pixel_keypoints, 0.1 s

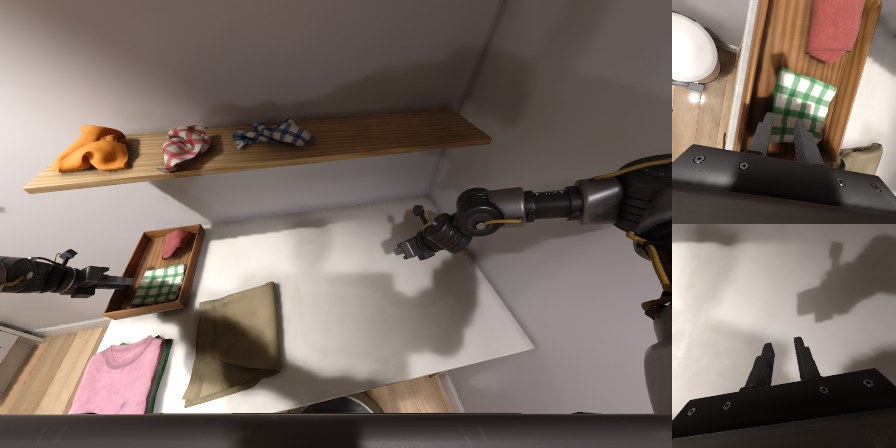R 210 80 711, -24 28 93, 87 -36 33, 29. L -684 193 724, 32 32 89, 90 -40 -18, 29. Base. Head 0 48. Camera 1523, 0 -67 -74

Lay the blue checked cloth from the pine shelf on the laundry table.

R588524500 L236578472292580480280588477 B500500500 E499500
